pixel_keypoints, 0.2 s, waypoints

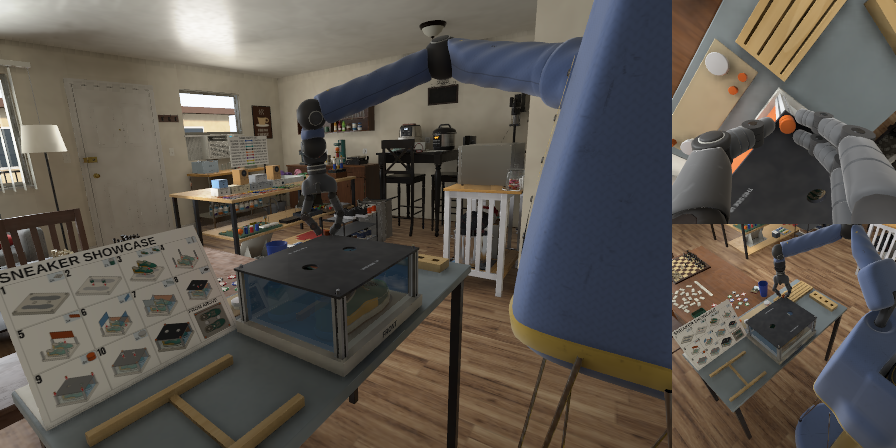R -35 15 1170, 13 97 20, 99 -12 -6, 25, tips 0 -23 176, 15 24 177, -15 24 178. Base. Camera 476, -4 -97 -23

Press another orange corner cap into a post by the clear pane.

R483446498479502499496499498t500500500i500500501m500499500 B500500500
